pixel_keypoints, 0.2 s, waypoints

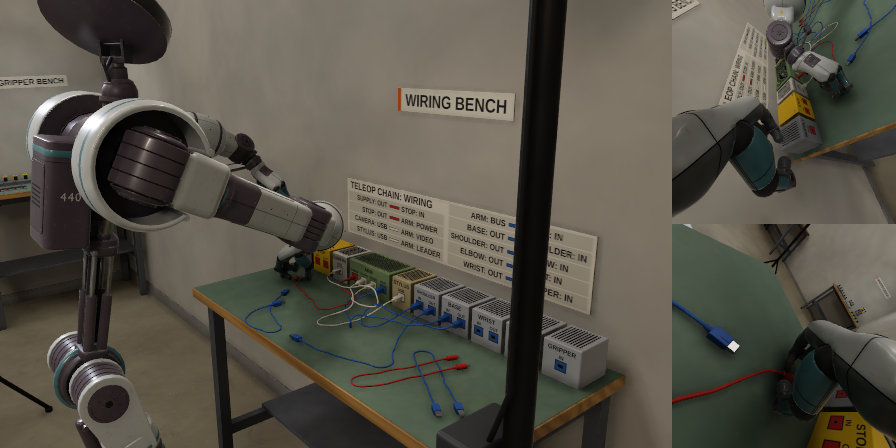R -133 187 2075, 13 85 51, -92 -9 38, 13, tips 24 34 133, 26 82 136, 9 54 91. L -205 -62 2230, 25 80 54, -80 -14 59, 15, tips 24 -34 133, 26 -83 135, 9 -54 93. Base. Camera 739, -2 -96 -27

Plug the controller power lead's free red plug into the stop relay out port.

R454537500465582499454580501t500499500i499500500m500501502 L432431500440472499445474501t500500500i500499500m500500500 B500500500
